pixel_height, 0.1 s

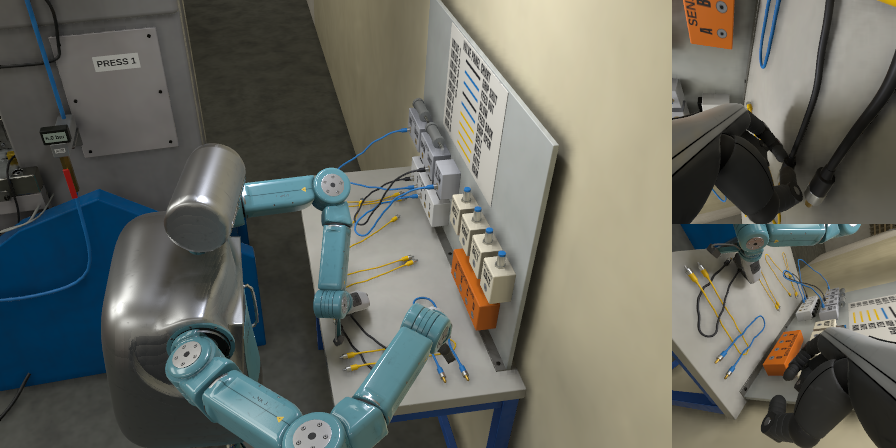R 200 979 867, 49 87 7, -13 0 99, 12, tips 17 28 107, 17 66 108, 6 43 74. L 0 1238 1232, -31 79 53, -87 0 -50, 2, tips 17 -34 107, 18 -57 108, 7 -44 63. Base. Camera 1245, -1 61 79, 100 2 0

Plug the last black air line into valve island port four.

R447346266500500500501t501500500i500500500m500500500 L345309005500500500501t500501500i500499500m500500500 B500500500
